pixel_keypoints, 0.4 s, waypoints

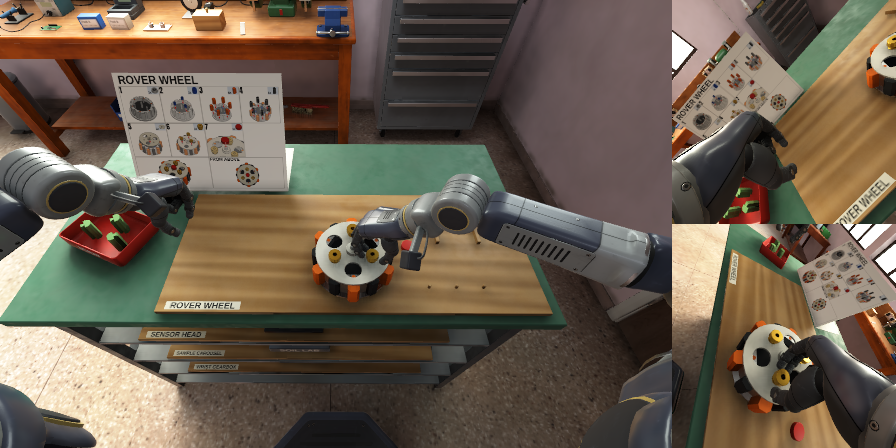R 77 64 636, 1 62 79, -86 -40 33, 29, tips 16 25 125, 24 69 125, 6 69 125, -10 41 60, -22 40 54. L -296 -5 591, 0 61 79, -26 76 -59, 17, tips 15 -25 124, 15 -69 126, 6 -43 74, -10 -40 66, -21 -39 59. Base. Head 0 52. Camera 637, 0 -61 -79

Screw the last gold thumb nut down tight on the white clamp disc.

R542489500546542516526545486t500500500i500500500m500500500r500498505l501498504 L317426500340508497352482503t500500500i500500500m500500500r500500500l500500501 B500500500 E500500
